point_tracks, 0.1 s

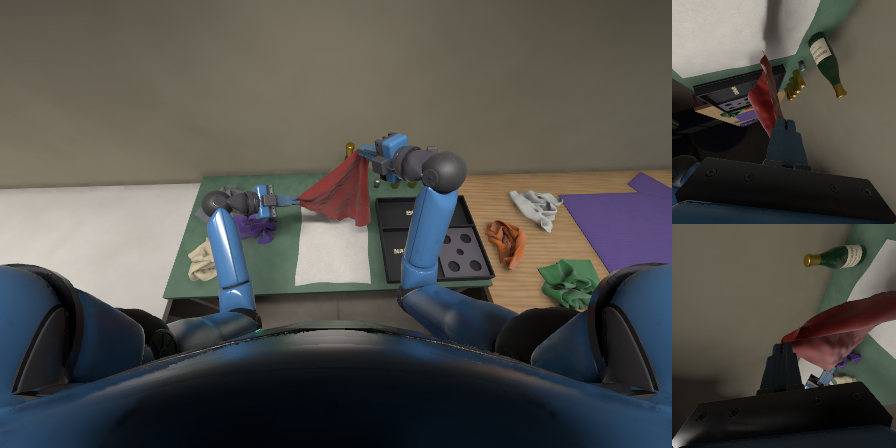R 74 -186 568, -53 -42 73, 26 74 62, 2. L -134 -75 724, 81 -11 58, -12 -99 -1, 2. Base. Head 0 60. Camera 915, 0 -50 -87
0: (399.6, 159.9, 0.480)
1: (363.5, 145.6, 0.561)
2: (365.0, 153.7, 0.575)
10: (256.0, 201.7, 0.654)
11: (293.2, 196.5, 0.724)
12: (294.0, 203.2, 0.724)
base: (0.000, 0.000, 0.000)
head: (-0.002, 1.049)

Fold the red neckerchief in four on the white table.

0: (404.1, 160.7, 0.485)
1: (366.9, 147.4, 0.566)
2: (368.3, 154.7, 0.579)
10: (254.2, 199.8, 0.638)
11: (291.1, 193.9, 0.713)
12: (291.9, 200.2, 0.715)
head: (-0.003, 1.048)
